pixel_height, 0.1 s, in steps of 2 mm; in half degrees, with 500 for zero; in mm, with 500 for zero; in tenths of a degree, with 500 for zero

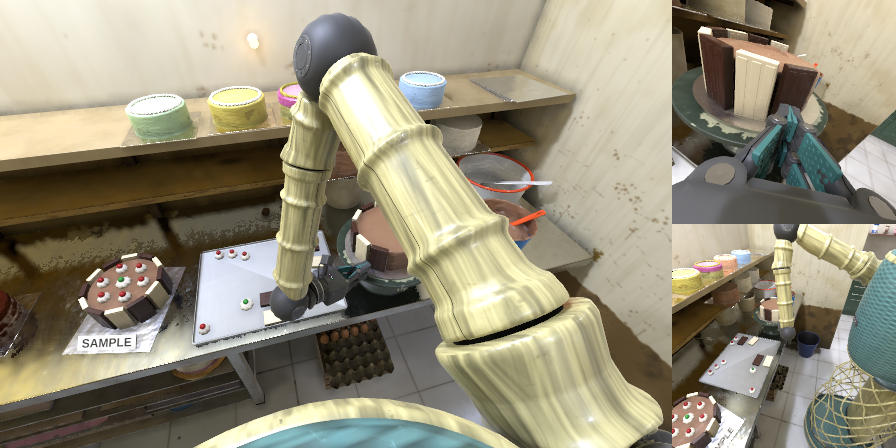R 72 641 492, 77 27 58, 60 0 -80, 0. Base. Camera 1641, 0 69 73, 100 0 0

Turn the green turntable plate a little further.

R361271496500500500501 B500500500
